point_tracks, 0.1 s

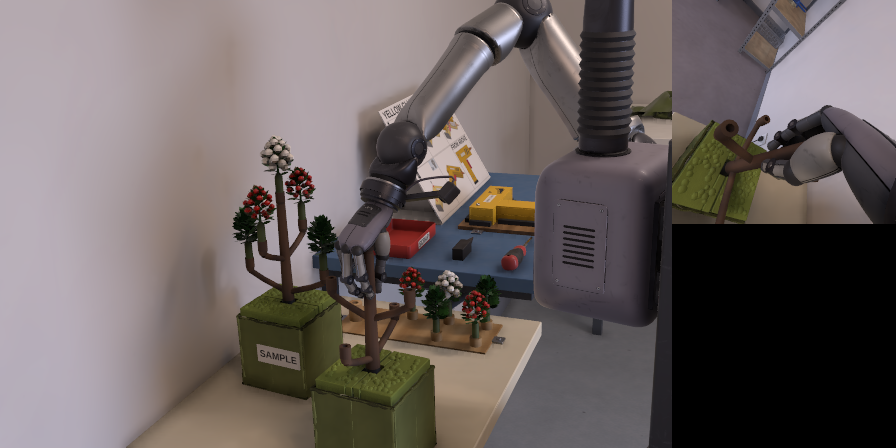R 45 88 1137, 9 95 31, -72 27 -64, 9, tips 13 24 105, 20 44 105, 4 47 106, -8 35 48. Base. Camera 705, -6 -95 -31
0: (361.1, 203.9, 1.099)
1: (375.1, 284.6, 1.146)
2: (360.2, 291.5, 1.128)
3: (0.013, 0.024, 0.105)
4: (0.020, 0.044, 0.105)
5: (0.004, 0.047, 0.106)
6: (-0.008, 0.035, 0.048)
base: (0.000, 0.000, 0.000)

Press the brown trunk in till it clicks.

0: (361.5, 200.4, 1.101)
1: (373.1, 282.6, 1.144)
2: (362.6, 287.2, 1.131)
3: (0.014, 0.040, 0.100)
4: (0.019, 0.041, 0.103)
5: (0.004, 0.039, 0.102)
6: (-0.008, 0.035, 0.047)
